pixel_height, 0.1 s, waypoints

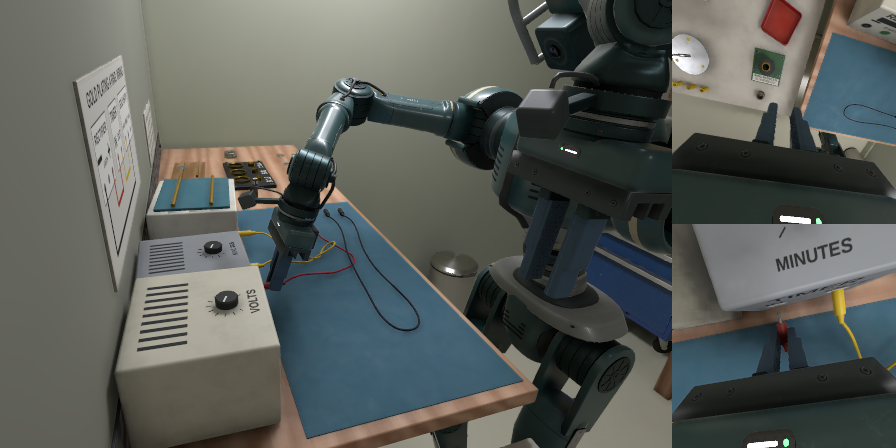R -89 404 639, -28 96 -10, -34 0 94, 12. L 190 179 312, -9 100 -3, -34 0 94, 20. Base. Camera 453, 2 41 91, 100 -5 0

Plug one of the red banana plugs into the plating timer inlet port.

R264281050500500500488 L546273275 B500500500
